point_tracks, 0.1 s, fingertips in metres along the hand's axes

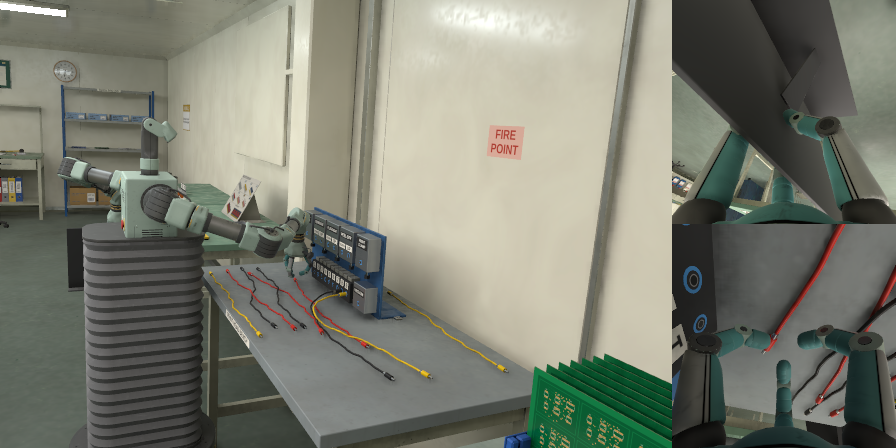R -167 207 2251, -8 95 29, -97 -1 -23, 34, tips 0 -25 133, 22 12 132, -22 12 133. L -1045 68 2657, -17 90 39, 40 43 -81, 0, tips 0 7 146, 5 -6 146, -4 -6 145. Base. Camera 650, 6 -98 -18
0: (295.4, 246.2, 2.215)
1: (300.3, 274.1, 2.257)
2: (287.0, 274.2, 2.244)
3 thumb: (0.000, -0.025, 0.133)
4 index: (0.022, 0.012, 0.132)
5 middle: (-0.022, 0.012, 0.133)
10: (116.3, 214.3, 2.610)
11: (116.1, 238.2, 2.649)
12: (115.7, 236.3, 2.665)
13 thumb: (0.000, 0.007, 0.146)
14 index: (0.005, -0.006, 0.146)
15 middle: (-0.004, -0.006, 0.145)
base: (0.000, 0.000, 0.000)

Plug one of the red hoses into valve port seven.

0: (295.2, 254.1, 2.220)
1: (300.2, 281.7, 2.262)
2: (286.9, 281.9, 2.249)
3 thumb: (0.000, -0.026, 0.132)
4 index: (0.021, 0.012, 0.132)
5 middle: (-0.022, 0.012, 0.132)
10: (116.3, 213.7, 2.608)
11: (116.6, 240.2, 2.624)
12: (115.2, 232.9, 2.687)
13 thumb: (0.000, -0.031, 0.114)
14 index: (-0.035, 0.021, 0.097)
15 middle: (0.034, 0.020, 0.099)
